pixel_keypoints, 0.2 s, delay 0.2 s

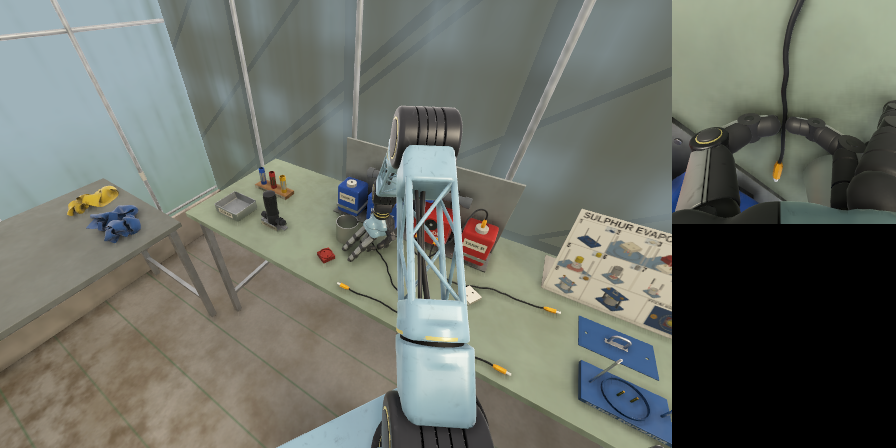R 165 101 1185, -2 76 65, -94 20 -27, 6, tips 0 -17 158, 30 125 157, 0 12 160, -30 125 157. Base. Head -23 41. Camera 1706, 0 -76 -65

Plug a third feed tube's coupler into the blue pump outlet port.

R542502501539535499537536502t500504500i500500500m500494500r500500500
